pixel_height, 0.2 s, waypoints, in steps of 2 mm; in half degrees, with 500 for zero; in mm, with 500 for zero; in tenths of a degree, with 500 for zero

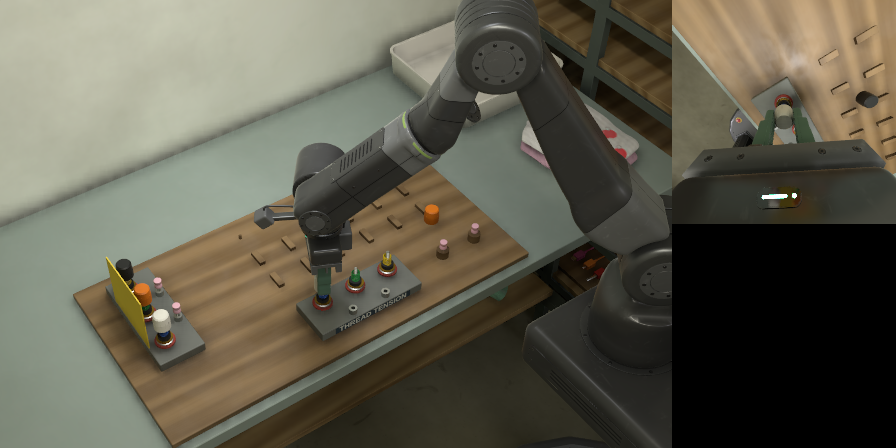R -25 1216 1105, 0 100 0, -14 0 99, 26. Base. Camera 2091, 0 70 71, 100 0 0

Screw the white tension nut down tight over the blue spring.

R321278438500500500515 B500500500
